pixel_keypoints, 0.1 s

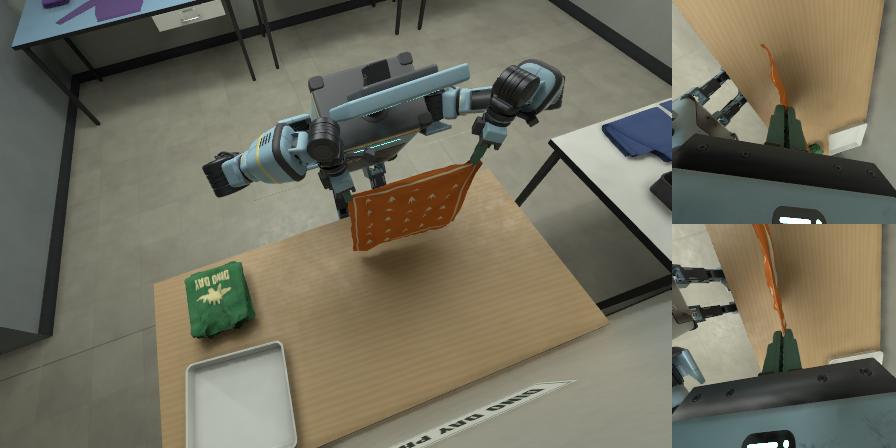R 31 -74 829, 27 51 82, 29 76 -58, 2. L 390 -183 864, -9 63 77, -27 73 -63, 3. Base. Camera 1131, -7 -49 -87

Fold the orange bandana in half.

R497411508508450506510456512 L656342507635403505635392511
